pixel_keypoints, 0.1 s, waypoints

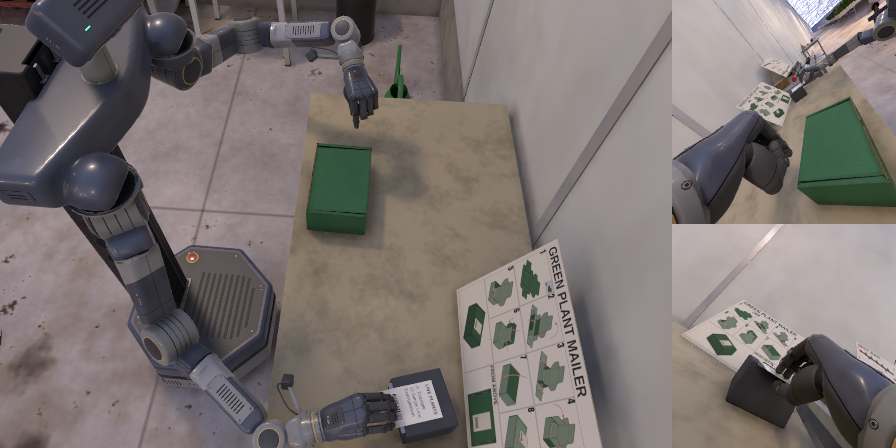R 102 369 1007, 84 13 52, 50 -56 -66, 9, tips 15 34 124, 21 58 125, 4 58 125, -12 57 122, -28 61 109. L 55 -265 1304, 9 85 53, -23 -50 84, 0, tips 21 -44 80, 17 -48 124, 6 -43 75, -10 -40 66, -22 -39 59. Base. Camera 1119, 1 -55 -83

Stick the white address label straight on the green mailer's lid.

R500774500546771497552766503t500504500i500495500m500495500r500494500l500494500 L517281500t500500500i500499500m500500500r500500500l500500500 B500500500
